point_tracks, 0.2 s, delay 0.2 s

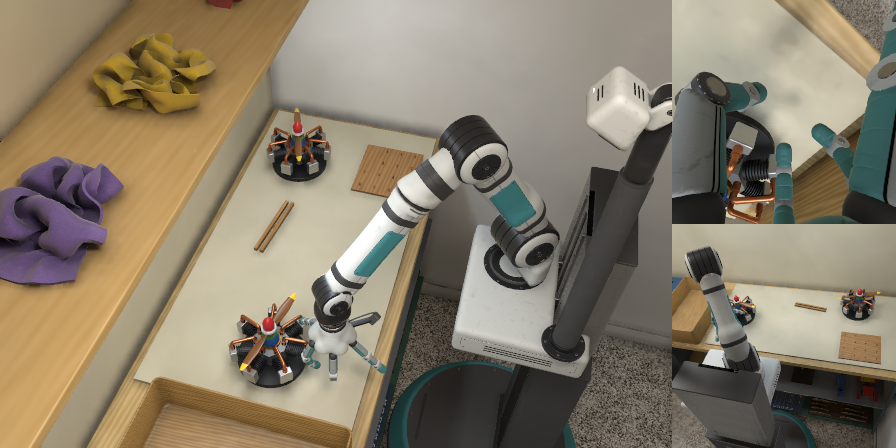R -7 310 1592, 0 67 74, -57 61 -55, 60, tips 0 -39 146, 112 -36 130, 22 31 146, -22 31 146, -113 -37 129. Base. Camera 1487, 0 -67 -74
0: (331.7, 328.9, 1.503)
1: (341.8, 345.5, 1.614)
2: (321.7, 370.6, 1.570)
3: (0.000, -0.039, 0.146)
4: (0.112, -0.036, 0.130)
5: (0.022, 0.031, 0.146)
6: (-0.022, 0.031, 0.146)
7: (-0.113, -0.037, 0.129)
base: (0.000, 0.000, 0.000)

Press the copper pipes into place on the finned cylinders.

0: (332.3, 319.7, 1.472)
1: (345.1, 334.3, 1.589)
2: (319.6, 365.9, 1.534)
3: (0.000, -0.048, 0.146)
4: (0.112, -0.037, 0.129)
5: (0.028, 0.039, 0.146)
6: (-0.028, 0.039, 0.146)
7: (-0.113, -0.036, 0.129)
